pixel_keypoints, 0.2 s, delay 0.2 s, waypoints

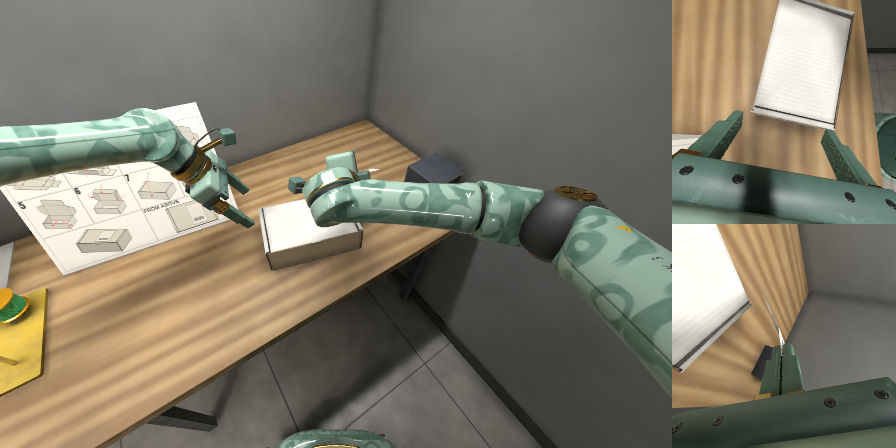R 37 -105 583, 20 -33 92, -20 -94 -29, 0. L -200 -42 587, 45 46 77, 30 73 -61, 97. Base. Head 0 50. Camera 567, 0 -64 -77

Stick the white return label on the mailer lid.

R444467452470451458469442461 L363420502 B500500500 E501500
